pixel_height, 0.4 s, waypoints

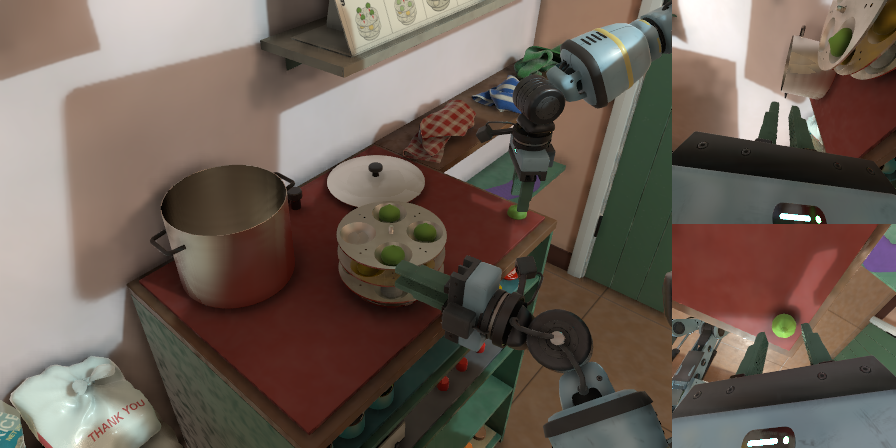R 337 645 916, 0 100 -1, 5 1 100, 48. L 72 518 559, -81 1 59, 1 100 -1, 16. Base. Camera 699, -3 60 80, 100 4 0

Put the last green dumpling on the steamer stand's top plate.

R517208024500500500493 L405275181
